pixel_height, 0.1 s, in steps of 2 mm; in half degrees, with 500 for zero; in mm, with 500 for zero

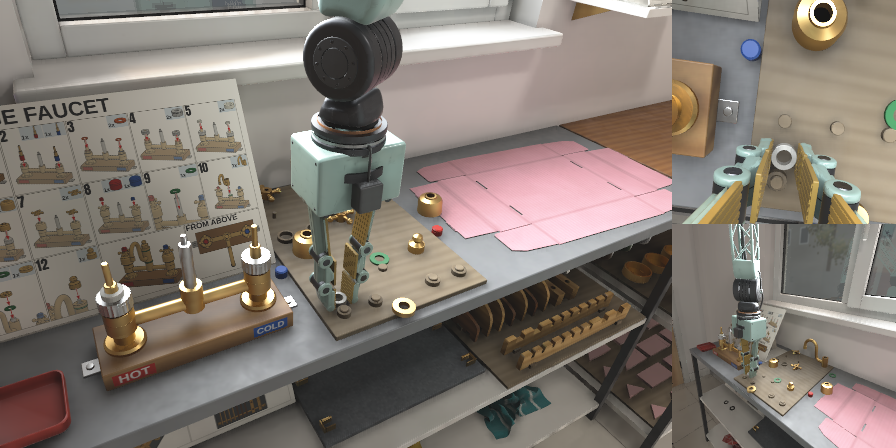R 28 487 550, 0 100 0, 88 0 48, 25. Camera 1303, 3 56 83, 100 -5 0

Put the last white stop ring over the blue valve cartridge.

R338280415500500500494
